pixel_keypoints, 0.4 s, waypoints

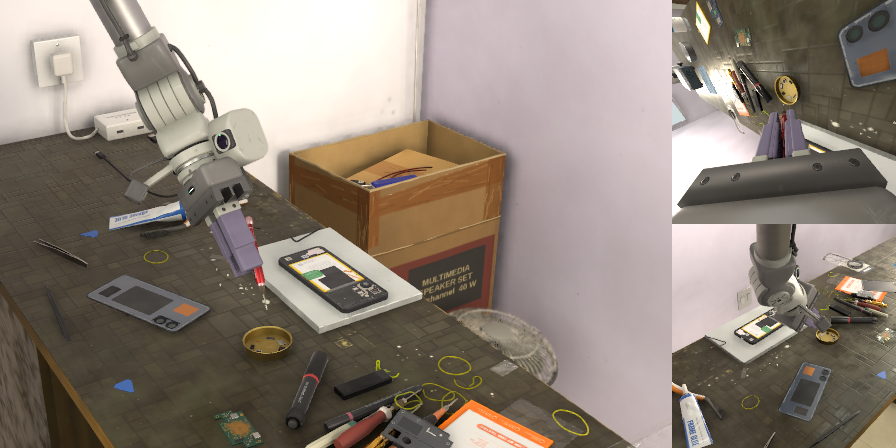R -110 47 1199, 43 89 -13, -44 33 83, 10. Camera 667, 1 -89 -45

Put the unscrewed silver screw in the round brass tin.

R363451507408572502405580497
